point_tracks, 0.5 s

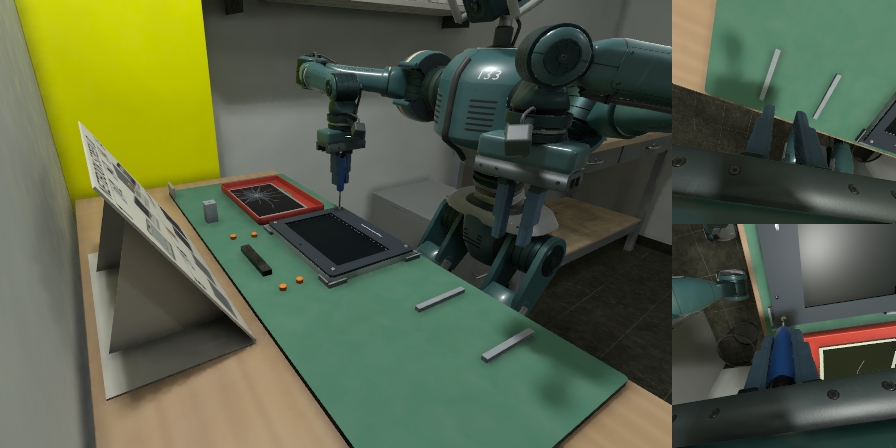R 10 -109 936, -2 91 41, -80 23 -56, 17. L 228 10 501, -2 91 41, -65 -32 68, 22. Base. Camera 392, 2 -91 -41
0: (340.8, 127.6, 0.886)
1: (345.3, 176.6, 0.946)
2: (333.1, 179.1, 0.925)
10: (531.8, 137.8, 0.452)
11: (495.7, 225.4, 0.515)
12: (526.8, 236.2, 0.487)
base: (0.000, 0.000, 0.000)

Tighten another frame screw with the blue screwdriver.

0: (340.8, 127.5, 0.887)
1: (342.7, 177.1, 0.941)
2: (335.9, 178.4, 0.930)
10: (531.2, 137.4, 0.451)
11: (495.2, 225.1, 0.515)
12: (526.3, 235.9, 0.486)
